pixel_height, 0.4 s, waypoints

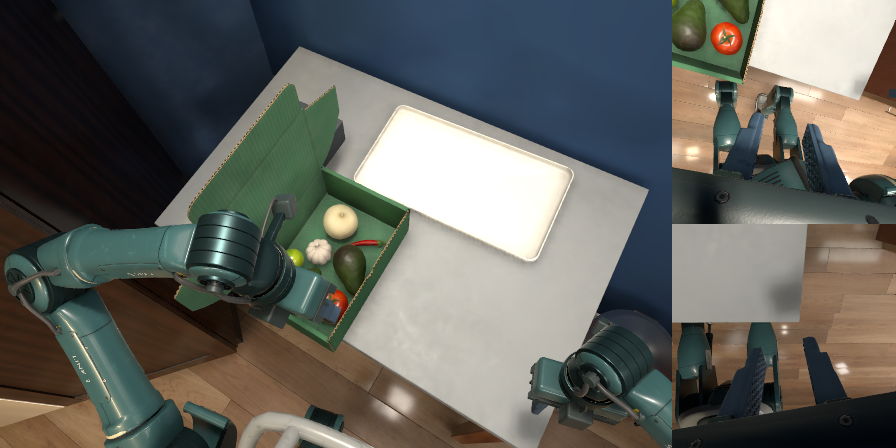R 242 795 50, -7 98 -19, 95 0 -31, 35. L -89 612 167, 30 95 -2, 86 -28 -43, 36. Base. Camera 946, -9 90 42, 99 10 0

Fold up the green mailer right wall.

R495330149527455509500 L317306333 B500500500
